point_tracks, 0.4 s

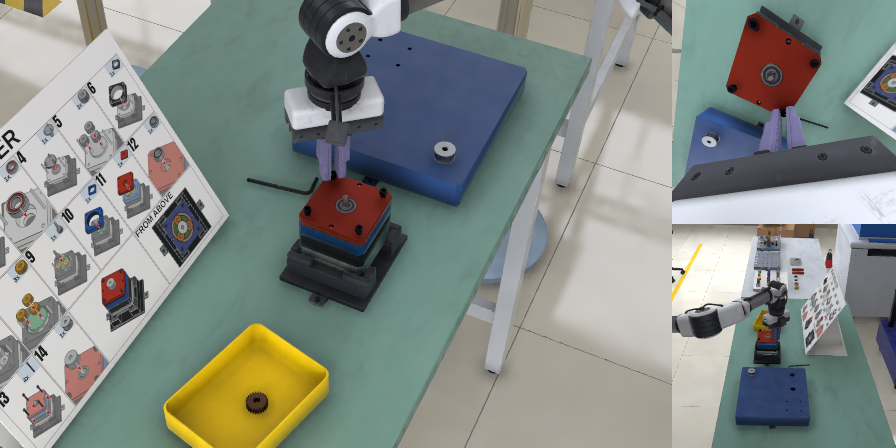R -4 -71 1300, -2 68 73, -96 18 -19, 8. Camera 1024, 1 -68 -73
0: (333.3, 92.7, 1.212)
1: (342.7, 164.5, 1.303)
2: (320.9, 168.4, 1.297)

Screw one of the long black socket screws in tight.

0: (333.9, 92.9, 1.210)
1: (345.7, 173.2, 1.290)
2: (320.7, 160.9, 1.305)
